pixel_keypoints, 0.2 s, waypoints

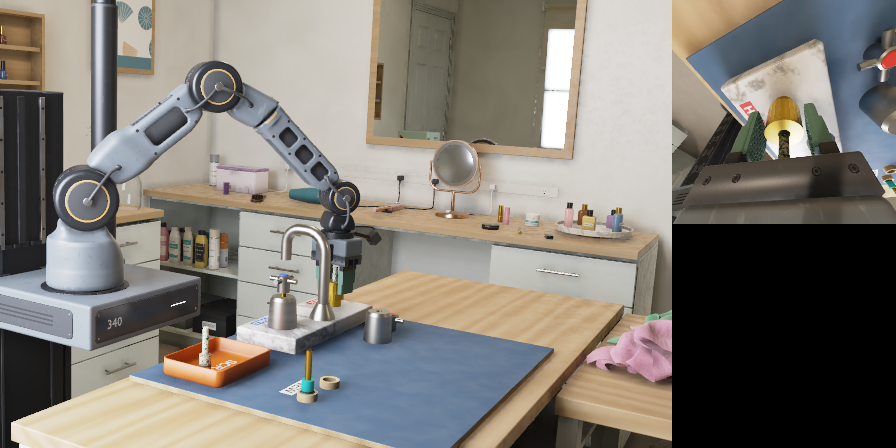R -2 128 1690, -5 99 15, 75 13 -65, 48. Base. Camera 470, 5 -99 -15

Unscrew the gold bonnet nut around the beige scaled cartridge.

R501506499494588494501592506 B500500500
